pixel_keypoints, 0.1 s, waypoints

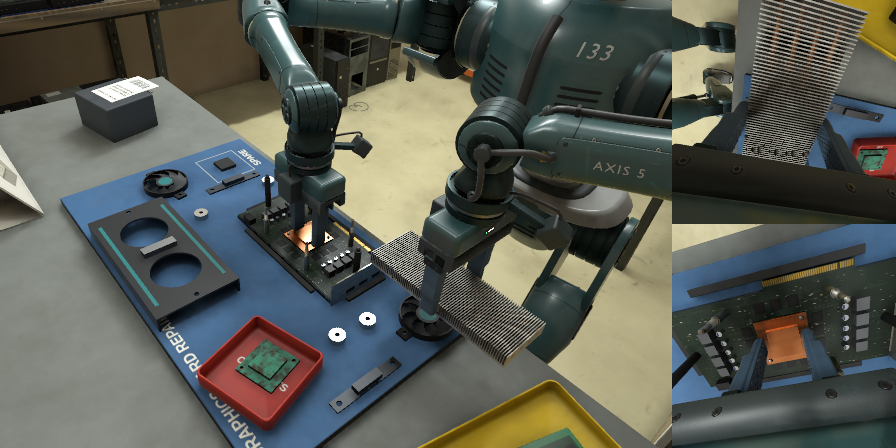R -44 9 790, -5 78 63, 65 50 -57, 41. L 143 77 615, -5 78 63, -76 38 -53, 75. Base. Camera 544, 5 -78 -63

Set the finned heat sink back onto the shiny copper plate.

R473392482459477486484508482 L616466514574606516619561508 B500500500
